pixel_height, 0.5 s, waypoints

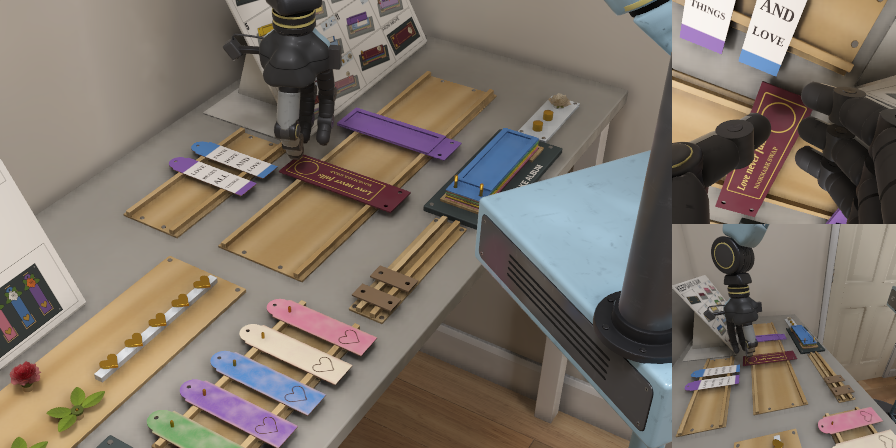R -60 793 1281, 1 100 -1, 23 1 97, 22, tips 0 -23 175, 30 22 178, 0 22 178, -30 22 178. Camera 853, 0 60 80, 100 1 0

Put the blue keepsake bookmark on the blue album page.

R248137053500540501501t500500501i500499501m500499501r500499501
